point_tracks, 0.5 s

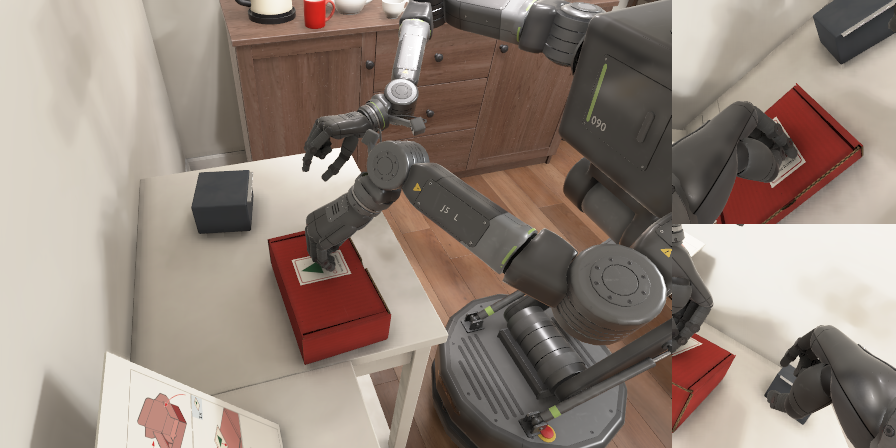R -37 -105 888, -51 83 21, -70 -27 -66, 22, tips 15 21 124, 15 72 125, 7 44 74, -10 40 66, -22 39 60. L -8 47 802, 4 66 75, 99 -14 7, 0, tips 12 -57 113, 22 -43 122, 1 -51 125, -12 -51 122, -27 -53 109. Base. Camera 1444, 0 -73 -68
0: (348.2, 114.5, 0.863)
1: (323.9, 172.6, 0.902)
2: (308.3, 165.2, 0.874)
3: (0.015, 0.021, 0.124)
4: (0.015, 0.072, 0.125)
5: (0.007, 0.044, 0.074)
6: (-0.010, 0.040, 0.066)
7: (-0.022, 0.039, 0.060)
10: (326.7, 202.8, 0.711)
11: (336.1, 249.0, 0.802)
12: (324.9, 250.7, 0.801)
13: (0.012, -0.057, 0.113)
14: (0.022, -0.043, 0.122)
15: (0.001, -0.051, 0.125)
16: (-0.012, -0.051, 0.122)
17: (-0.027, -0.053, 0.109)
base: (0.000, 0.000, 0.000)

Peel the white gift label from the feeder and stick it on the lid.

0: (348.0, 115.0, 0.862)
1: (323.7, 173.0, 0.901)
2: (307.9, 165.6, 0.873)
3: (0.015, 0.022, 0.124)
5: (0.007, 0.043, 0.074)
7: (-0.021, 0.040, 0.059)
10: (335.7, 203.5, 0.719)
11: (344.9, 248.9, 0.811)
12: (333.8, 250.8, 0.809)
13: (0.009, -0.041, 0.121)
14: (0.024, -0.051, 0.125)
15: (0.000, -0.054, 0.128)
16: (-0.012, -0.052, 0.122)
